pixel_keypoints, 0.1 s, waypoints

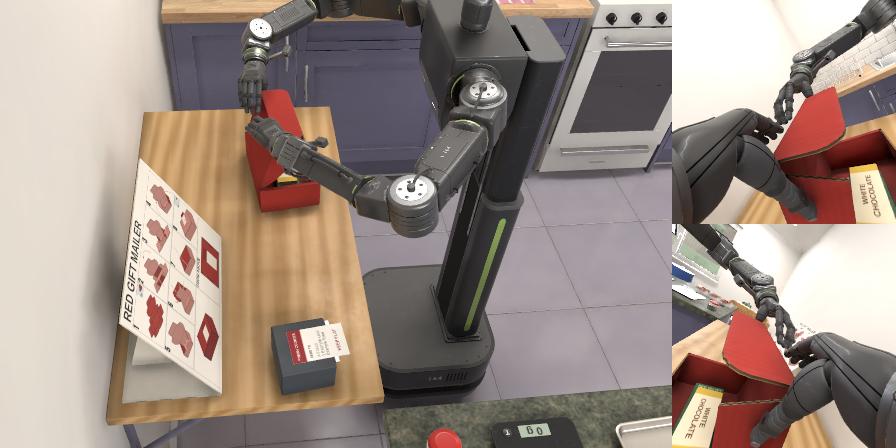R -188 -292 1665, 9 96 25, -13 26 -96, 81, tips 12 -11 103, 18 89 104, 3 89 106, -10 90 102, -23 86 87. L -155 -199 1578, -19 19 96, 53 85 -7, 81, tips 12 10 103, 18 -89 104, 3 -90 105, -11 -90 102, -24 -88 86. Base. Camera 1200, 5 -69 -72

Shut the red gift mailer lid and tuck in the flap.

R431260515437330511435333515t503506502i500501500m500500500r500499500l499502498 L452358514453406513439355514t502495502i501500500m500500500r500501500l500500500 B500501500
